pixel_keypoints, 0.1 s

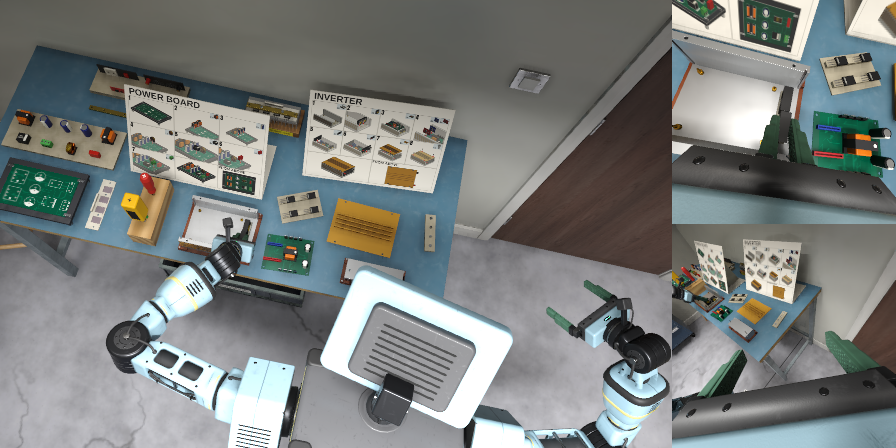R 559 179 1421, -49 -46 74, 83 -51 23, 110. L -276 41 1746, 8 -28 96, 98 22 -2, 14. Base. Camera 1738, 6 -34 -94

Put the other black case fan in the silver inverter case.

L395540503408521503402518503 B500500500
